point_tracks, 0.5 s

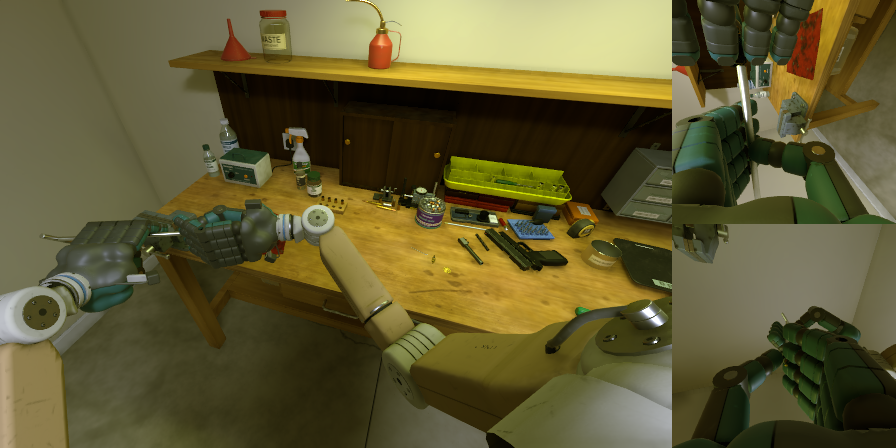R -304 16 602, -100 4 -5, 7 70 -72, 0, tips 0 -15 182, 43 9 184, 14 9 184, -14 9 184, -43 9 184. L -425 62 612, -7 -22 97, 3 97 23, 0, tips 0 -29 148, 43 -48 185, 14 -48 185, -14 -48 185, -43 -48 185. Camera 694, 0 -76 -65
0: (250.8, 228.0, 0.609)
1: (195.8, 227.2, 0.610)
2: (193.1, 233.8, 0.595)
3: (0.000, -0.015, 0.182)
4: (0.043, 0.009, 0.184)
5: (0.014, 0.009, 0.184)
6: (-0.014, 0.009, 0.184)
7: (-0.043, 0.009, 0.184)
10: (100.0, 273.3, 0.495)
11: (142.0, 255.7, 0.614)
12: (140.3, 247.1, 0.610)
13: (0.000, -0.029, 0.148)
14: (0.043, -0.048, 0.185)
15: (0.014, -0.048, 0.185)
16: (-0.014, -0.048, 0.185)
17: (-0.043, -0.048, 0.185)

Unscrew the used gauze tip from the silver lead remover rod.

0: (251.3, 229.1, 0.607)
1: (196.7, 228.3, 0.611)
2: (192.8, 234.7, 0.591)
3: (0.000, -0.019, 0.182)
4: (0.043, 0.013, 0.184)
5: (0.014, 0.013, 0.184)
6: (-0.014, 0.013, 0.184)
7: (-0.043, 0.013, 0.184)
10: (99.1, 273.9, 0.495)
11: (141.5, 256.1, 0.614)
12: (139.9, 247.4, 0.609)
13: (0.000, -0.034, 0.146)
14: (0.043, -0.037, 0.184)
15: (0.014, -0.037, 0.184)
16: (-0.014, -0.037, 0.184)
17: (-0.043, -0.037, 0.184)
